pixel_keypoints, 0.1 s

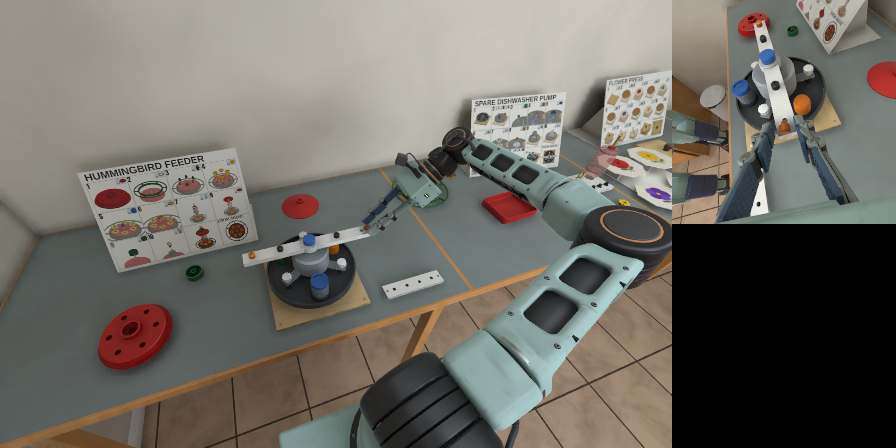R 96 -3 769, -69 63 36, -27 -68 68, 32. Base. Camera 728, 0 -70 -71

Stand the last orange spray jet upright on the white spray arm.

R570452500539507500532487500 B500500500
